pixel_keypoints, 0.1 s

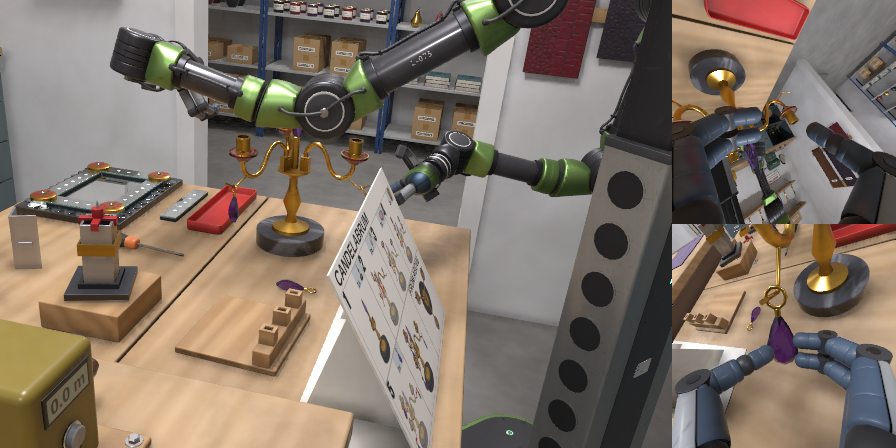R 80 -28 1310, -83 55 -4, -10 -8 99, 19, tips 0 -18 129, 12 17 130, -12 18 131. L -254 -254 1309, 46 45 77, -12 -82 55, 44, tips 0 31 129, 12 -30 131, -12 -30 131. Base. Camera 602, 9 -91 -39

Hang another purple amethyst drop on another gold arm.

R585431500539479497536478502t500499500i500502500m500502500 L340261500377298501378335499t500500500i500501500m500501500 B500500500
